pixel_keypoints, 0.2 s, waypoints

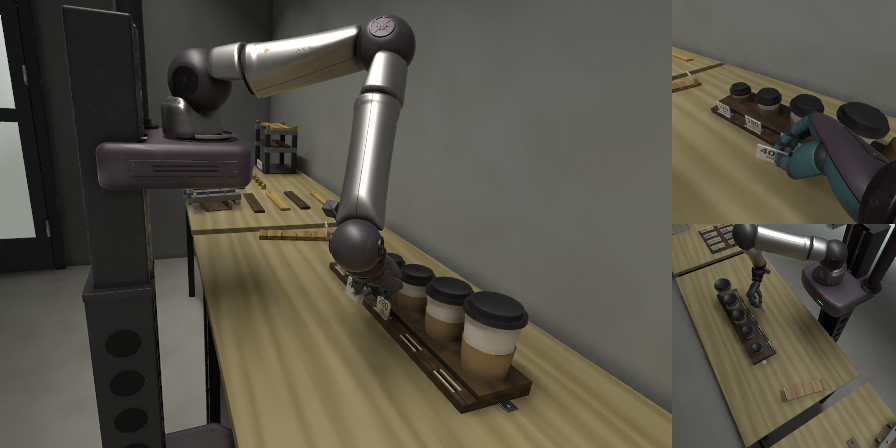R 52 129 807, -31 63 71, 82 -19 53, 0, tips 16 40 124, 25 53 125, 7 53 125, -10 43 56, -22 42 51. Base. Camera 448, 7 -95 -30

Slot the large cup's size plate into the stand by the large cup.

R572569418546622438556619434t502517493i498492497m499492495r500499500l500500500 B500500500
